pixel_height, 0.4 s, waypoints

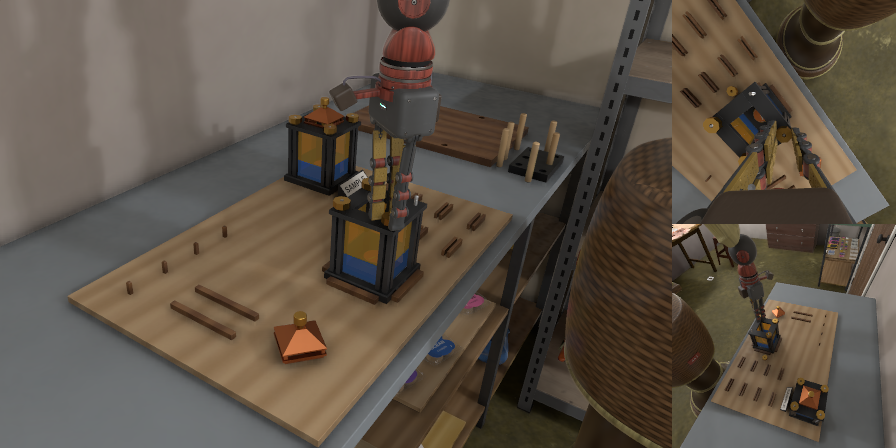R 94 388 716, 0 100 0, 37 0 -93, 23. Camera 546, 2 50 87, 100 -5 0

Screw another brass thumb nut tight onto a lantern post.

R390209159500527500510
